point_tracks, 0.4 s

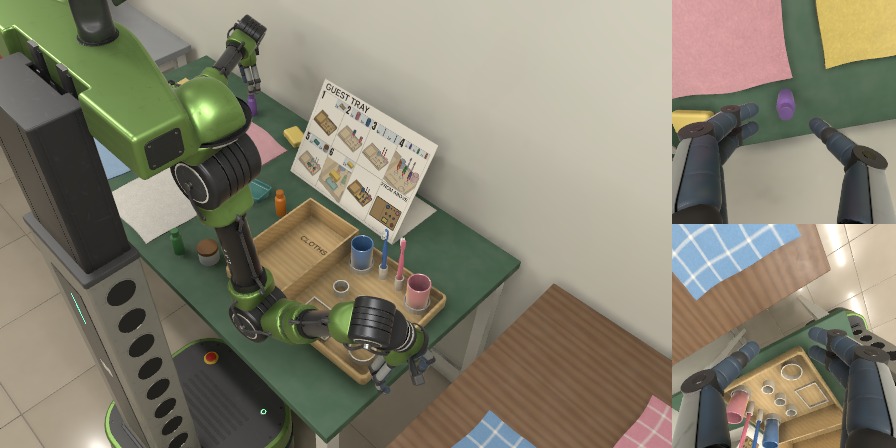R 128 305 1274, 0 69 72, -94 24 -23, 54, tips 0 -36 146, 12 35 146, -12 35 146. L -281 -451 2083, 0 70 72, -44 -65 62, 55, tips 0 37 146, 12 -36 147, -12 -36 147. Base. Camera 1312, 0 -69 -72
0: (404.3, 343.0, 1.188)
1: (416.8, 371.6, 1.283)
2: (382.4, 382.6, 1.266)
3: (0.000, -0.036, 0.146)
4: (0.012, 0.035, 0.146)
5: (-0.012, 0.035, 0.146)
10: (244.4, 50.6, 1.997)
11: (243.9, 77.6, 2.107)
12: (252.2, 89.6, 2.059)
13: (0.000, 0.037, 0.146)
14: (0.012, -0.036, 0.147)
15: (-0.012, -0.036, 0.147)
base: (0.000, 0.000, 0.000)

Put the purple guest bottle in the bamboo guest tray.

0: (404.3, 343.1, 1.188)
1: (416.8, 371.6, 1.283)
2: (382.4, 382.6, 1.266)
10: (244.5, 53.0, 2.006)
11: (244.0, 79.7, 2.116)
12: (252.4, 91.7, 2.069)
